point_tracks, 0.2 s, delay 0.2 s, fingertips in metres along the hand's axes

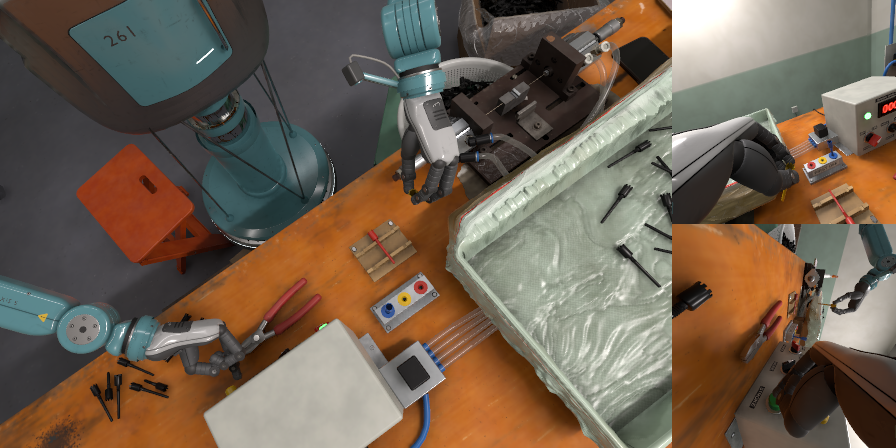R -162 240 652, 55 80 25, 82 -57 3, 0, tips 21 44 80, 17 48 125, 6 44 74. L 117 -49 607, -13 69 71, -55 -65 53, 6, tips 16 -36 124, 21 -58 125, 4 -57 125. Camera 1448, -16 -34 -93
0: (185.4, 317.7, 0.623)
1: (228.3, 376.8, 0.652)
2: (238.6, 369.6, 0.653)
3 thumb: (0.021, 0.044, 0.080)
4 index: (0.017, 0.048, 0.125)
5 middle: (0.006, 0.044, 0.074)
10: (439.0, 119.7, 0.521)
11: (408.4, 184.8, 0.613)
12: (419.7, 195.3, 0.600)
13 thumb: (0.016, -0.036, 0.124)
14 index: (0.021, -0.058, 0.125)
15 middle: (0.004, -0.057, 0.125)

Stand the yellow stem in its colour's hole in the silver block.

0: (185.3, 317.7, 0.623)
1: (228.3, 376.8, 0.652)
2: (238.6, 369.5, 0.653)
10: (404.4, 176.3, 0.546)
11: (388.2, 250.9, 0.605)
12: (401.5, 253.7, 0.600)
13 thumb: (0.017, -0.051, 0.119)
14 index: (0.020, -0.048, 0.122)
15 middle: (0.004, -0.052, 0.123)
